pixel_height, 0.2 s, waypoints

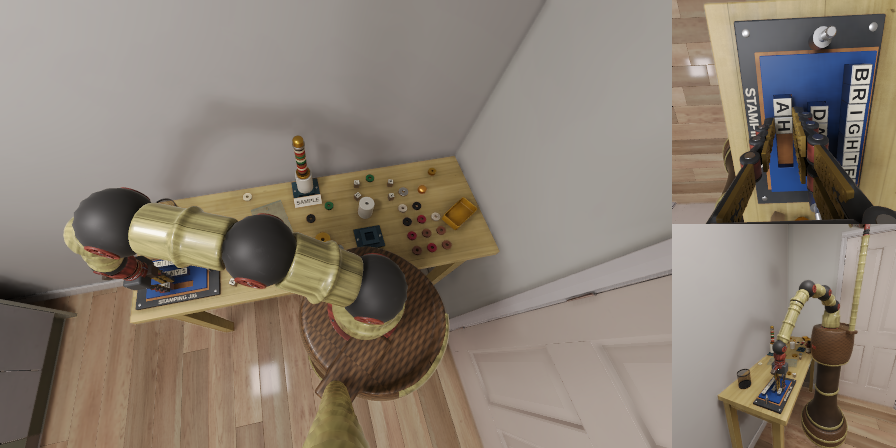R -597 1006 244, 1 100 0, -19 0 98, 21. Camera 1070, 1 90 43, 100 -1 0

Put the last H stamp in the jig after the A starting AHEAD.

R165284059500500500492
